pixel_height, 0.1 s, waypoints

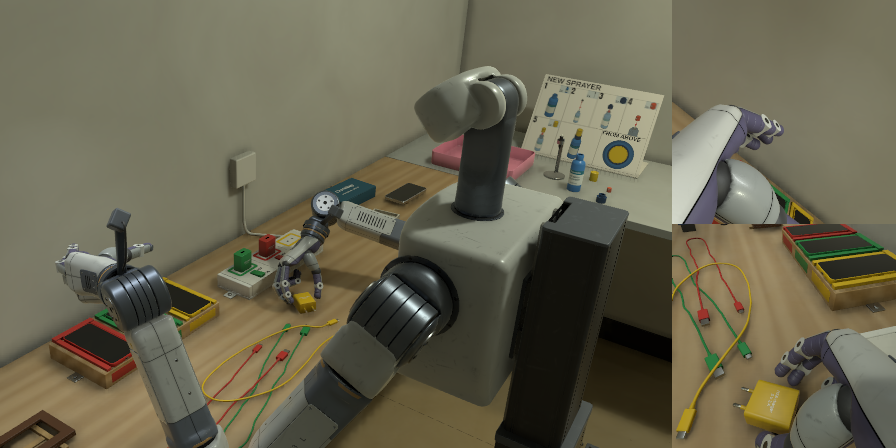R -34 867 1397, 24 81 -54, -91 -1 -41, 53, tips 15 13 124, 24 81 126, 6 81 125, -10 40 66, -21 40 59. L -333 550 998, 5 21 98, 99 -12 -3, 96, tips 15 12 123, 21 -106 124, 4 -106 125, -13 -107 122, -28 -104 102. Base. Camera 894, 2 44 90, 100 -5 0

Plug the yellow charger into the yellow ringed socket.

R302299018501500500490t500504500i500494500m500494500r500500500l500500500 L108249345 B500500500
